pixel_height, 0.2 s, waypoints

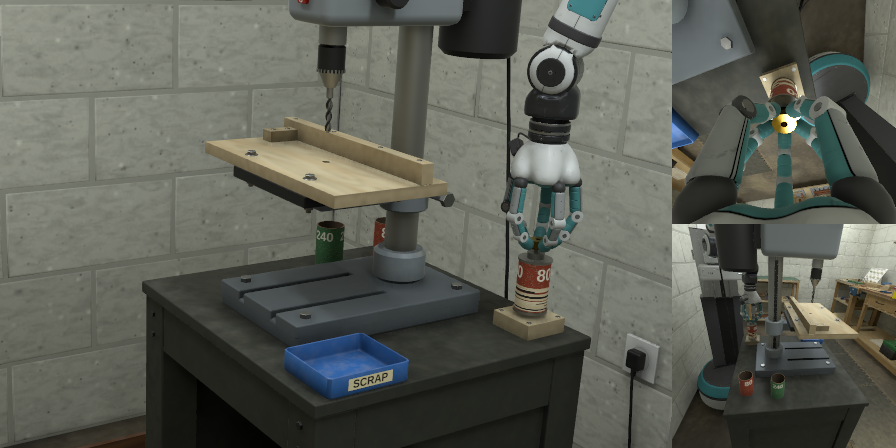R 323 433 1488, 0 100 0, 79 0 -62, 24, tips 0 -20 146, 18 -7 146, 12 16 145, -11 17 146, -18 -6 146. Camera 575, 1 28 96, 100 -5 0

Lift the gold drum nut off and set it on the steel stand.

R537236146500496500486t500510495i487504494m495490494r507488493l512504493
